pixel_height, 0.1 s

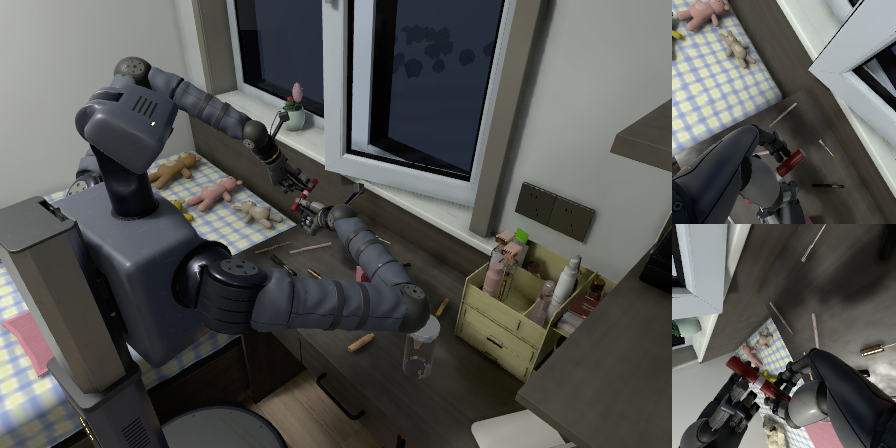R -103 690 1075, -78 -8 62, 24 88 40, 12, tips 18 31 125, 25 58 126, 6 57 125, -10 43 56, -22 42 51. L -80 655 1119, 78 57 -26, 26 -68 -69, 34, tips 15 -23 124, 24 -73 125, 7 -72 125, -10 -40 63, -21 -39 58. Base. Camera 880, 0 57 82, 100 0 0

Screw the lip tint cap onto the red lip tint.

R298203194499498489488t502517495i498491496m499494497r500500500l501499501 L301181238500499500501t500501500i500501500m500500500r500500502l500500502 B500500500
